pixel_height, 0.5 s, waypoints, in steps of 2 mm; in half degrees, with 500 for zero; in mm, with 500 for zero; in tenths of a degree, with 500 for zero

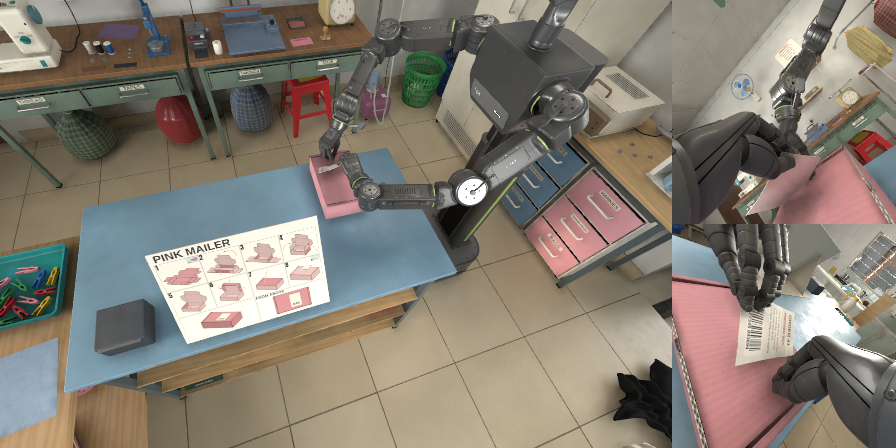R 34 871 848, 7 100 -7, -69 0 -72, 0, tips 13 34 104, 17 42 105, 4 40 104, -11 42 102, -23 44 92. L 85 813 778, -28 67 69, 25 74 -62, 0, tips 13 -35 104, 19 -44 105, 3 -42 106, -10 -41 101, -23 -41 92. Base. Camera 1777, 5 84 54, 100 -6 0

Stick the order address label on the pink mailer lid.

R331158451500500501500t501504499i500498499m500501501r500502500l500501500 L348164473500500500500t499488495i498508496m500503499r500502499 B500499500
